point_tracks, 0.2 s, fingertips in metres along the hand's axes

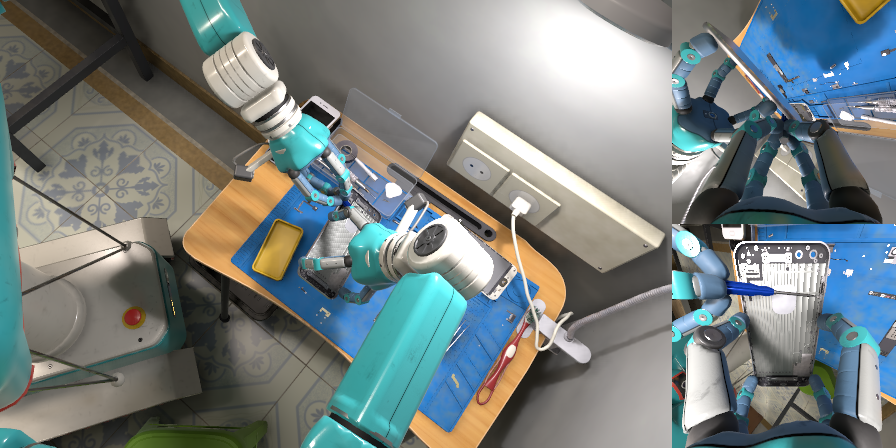R 6 45 686, -54 3 84, 13 99 5, 96, tips 0 -55 124, 53 0 124, 0 54 123, -56 0 124. L 3 -44 687, 55 66 50, -67 -1 75, 4, tips 0 9 123, 9 0 123, 0 -8 123, -10 0 123. Base. Camera 785, 5 -36 -93
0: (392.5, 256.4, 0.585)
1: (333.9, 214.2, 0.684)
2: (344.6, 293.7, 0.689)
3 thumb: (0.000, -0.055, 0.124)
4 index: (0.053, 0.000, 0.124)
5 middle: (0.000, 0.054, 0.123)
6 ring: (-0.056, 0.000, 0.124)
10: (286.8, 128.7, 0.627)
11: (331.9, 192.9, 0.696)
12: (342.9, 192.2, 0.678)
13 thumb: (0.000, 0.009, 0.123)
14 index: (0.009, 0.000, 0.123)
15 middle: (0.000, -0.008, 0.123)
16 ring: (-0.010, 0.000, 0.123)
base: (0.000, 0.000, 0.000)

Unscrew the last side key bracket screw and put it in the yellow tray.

0: (392.4, 256.3, 0.585)
1: (334.4, 219.2, 0.684)
2: (343.9, 288.4, 0.689)
3 thumb: (0.000, -0.039, 0.124)
4 index: (0.026, 0.000, 0.121)
5 middle: (0.000, 0.025, 0.120)
6 ring: (-0.027, 0.000, 0.122)
10: (285.5, 127.1, 0.625)
11: (331.7, 191.6, 0.692)
12: (341.1, 191.0, 0.678)
13 thumb: (0.000, 0.001, 0.118)
14 index: (-0.004, 0.003, 0.116)
15 middle: (0.002, 0.004, 0.116)
16 ring: (0.004, 0.003, 0.116)
